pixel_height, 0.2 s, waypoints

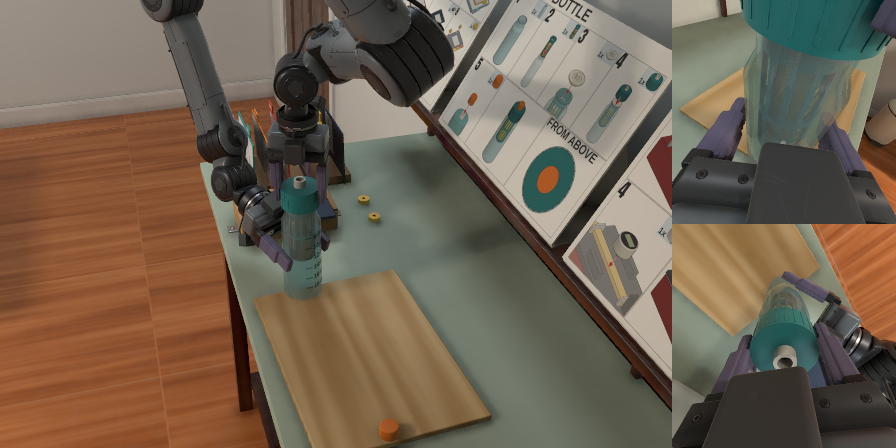R -63 695 1158, 0 100 0, -99 0 16, 66. L -58 815 1151, 66 31 -68, -71 0 -70, 80. Base. Camera 920, 0 55 84, 100 0 0

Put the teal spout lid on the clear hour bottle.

R299196217500502500490 L304251106500500500476 B500500500
